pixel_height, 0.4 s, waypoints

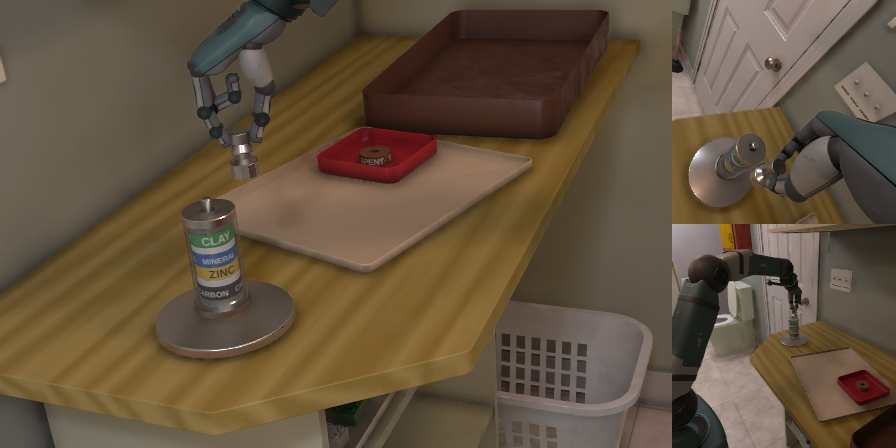R -140 355 1020, 1 100 0, -100 1 -8, 8, tips 15 29 124, 16 60 125, 7 45 62. Base. Camera 565, -4 42 91, 100 10 0

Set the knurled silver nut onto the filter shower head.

R196144212499496501492t501516496i502485494m500500500 B500500500
